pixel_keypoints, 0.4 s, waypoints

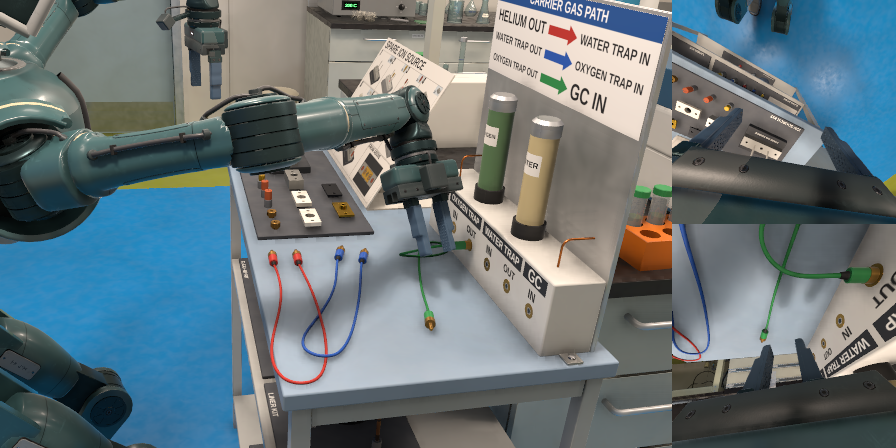R 147 31 991, 22 97 -11, 88 -15 45, 31. L -268 -282 1383, -5 91 41, -48 -38 79, 110. Base. Camera 512, 5 -91 -41

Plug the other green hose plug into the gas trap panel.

R591435486575556487610556468 L368204500 B500500500
